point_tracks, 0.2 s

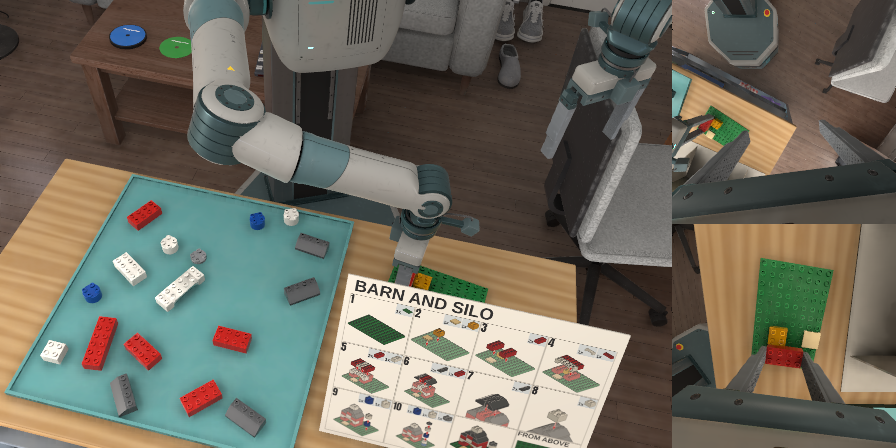R 135 106 1229, -6 61 79, -35 72 -59, 63. L 439 -151 1135, -6 61 79, 91 -29 29, 128. Base. Camera 1064, 6 -61 -79
0: (414.0, 240.9, 1.135)
1: (410.3, 261.3, 1.254)
2: (398.0, 294.3, 1.205)
10: (605.5, 86.4, 1.041)
11: (611.8, 128.7, 1.157)
12: (545.6, 149.1, 1.114)
base: (0.000, 0.000, 0.000)

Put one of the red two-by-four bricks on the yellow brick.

0: (413.3, 243.9, 1.142)
1: (409.0, 265.9, 1.258)
2: (398.3, 294.8, 1.215)
